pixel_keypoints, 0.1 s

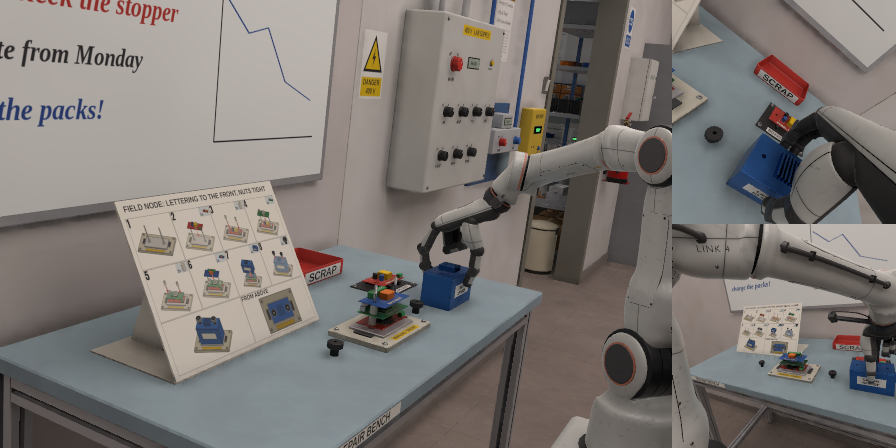R 260 116 1743, -10 97 21, -85 -19 49, 73, tips 22 19 177, 34 114 178, 9 114 178, -15 60 80, -31 59 73. Base. Camera 513, 10 -97 -21

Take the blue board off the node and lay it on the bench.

R618498500634581497590566502t500490500i500510500m500510500r500498505l501497505
